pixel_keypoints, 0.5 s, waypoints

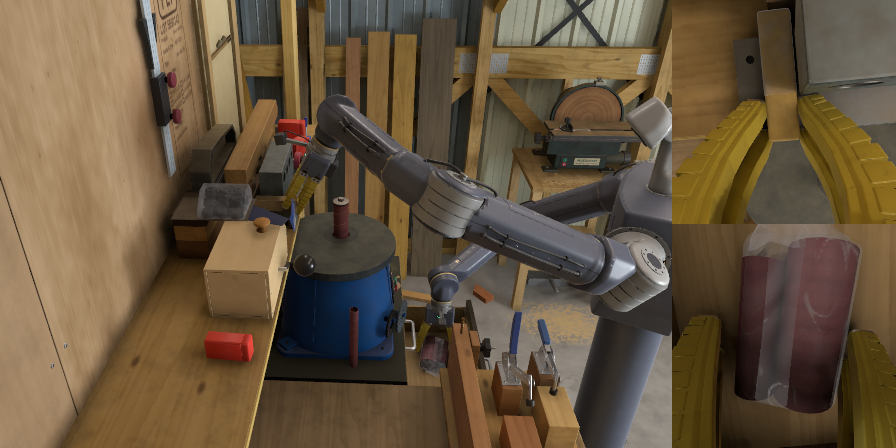R 321 413 1894, -7 98 18, -97 -11 20, 95. L -102 -47 1377, -46 76 47, 6 -50 86, 22. Camera 1972, -1 -86 -50

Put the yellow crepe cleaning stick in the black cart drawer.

R603620488616677488583670487 L483386484461447480460453491
